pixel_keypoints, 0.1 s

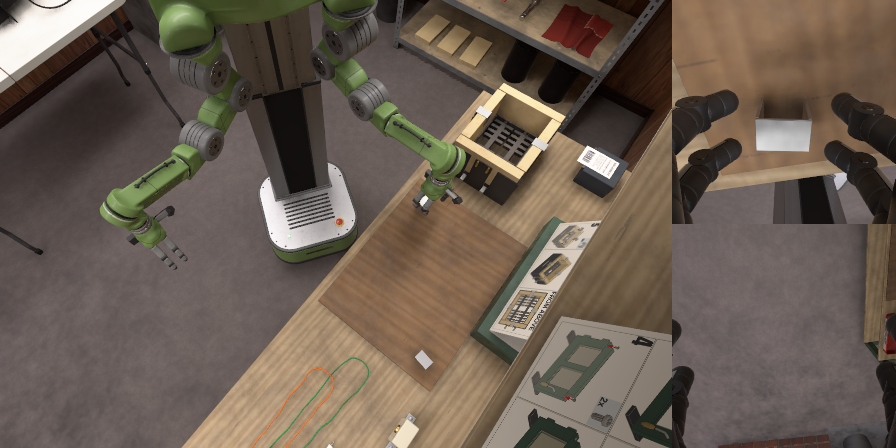R -508 62 1242, 3 40 92, 69 65 -31, 126, tips 18 -74 147, 18 74 147, -18 74 147, -18 -74 147. L 306 -73 1357, 3 40 92, -78 58 -23, 59, tips 19 38 147, 18 -37 147, -18 -38 147, -18 37 147. Base. Camera 1305, -3 -40 -92

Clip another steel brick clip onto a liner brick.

R311506500315505500343555500 L599441511584477511600458509t500500500i500501500m500500500r500500500 B500500500
